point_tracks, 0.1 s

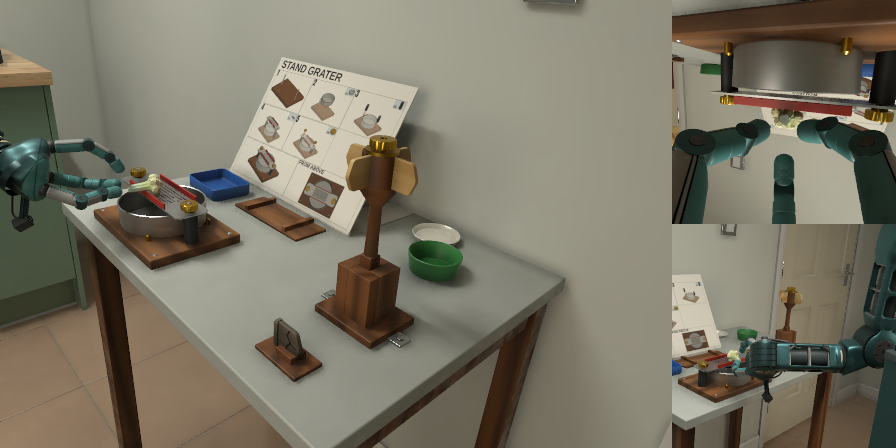R -369 -72 819, 87 11 47, -22 -77 59, 28, tips 0 -22 153, 19 11 152, -19 11 152. Base. Camera 411, 7 -90 -42
0: (27.1, 167.6, 0.763)
1: (111.2, 190.3, 0.805)
2: (112.5, 169.4, 0.833)
3: (0.000, -0.022, 0.153)
4: (0.019, 0.011, 0.152)
5: (-0.019, 0.011, 0.152)
base: (0.000, 0.000, 0.000)

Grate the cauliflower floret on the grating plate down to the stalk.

0: (26.8, 171.8, 0.767)
1: (111.0, 192.5, 0.809)
2: (112.0, 170.4, 0.836)
4: (0.020, 0.011, 0.152)
5: (-0.019, 0.012, 0.152)
